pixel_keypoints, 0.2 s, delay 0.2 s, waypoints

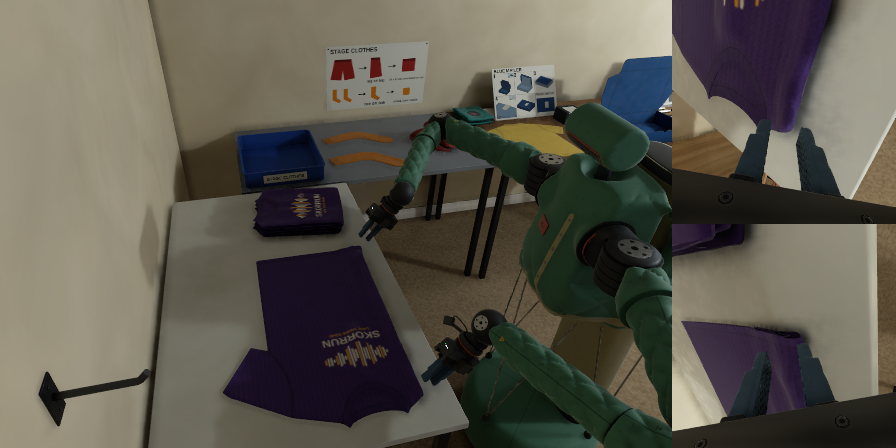R 109 43 1703, -60 73 33, 76 40 51, 27. L 248 402 1201, -63 71 31, 74 43 52, 27. Base. Camera 1068, 0 -82 -57

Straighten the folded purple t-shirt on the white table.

R549475495 L627680492
